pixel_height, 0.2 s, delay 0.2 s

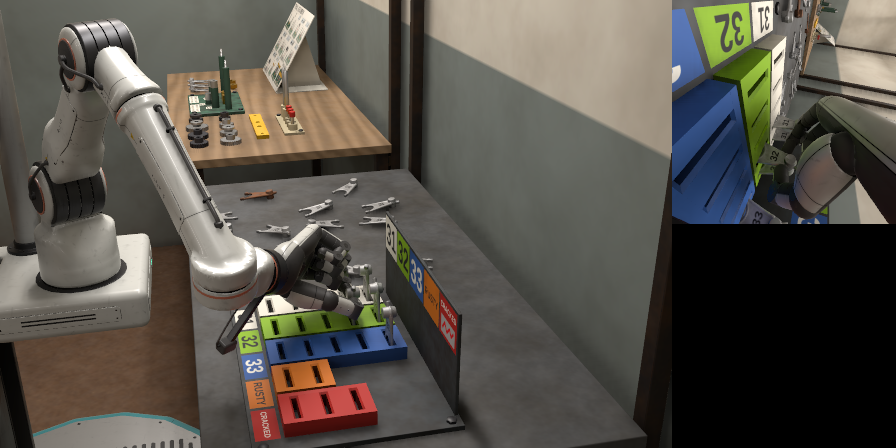R 24 600 1135, 86 48 19, -19 -4 98, 8, tips 25 44 155, 25 84 156, 9 64 89, -14 61 79, -31 59 72. Base. Camera 665, -1 38 92, 100 2 0

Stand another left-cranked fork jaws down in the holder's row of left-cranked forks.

R358297065500500500504t500497500i500503500m500500500r500500500l501500500 B500500500
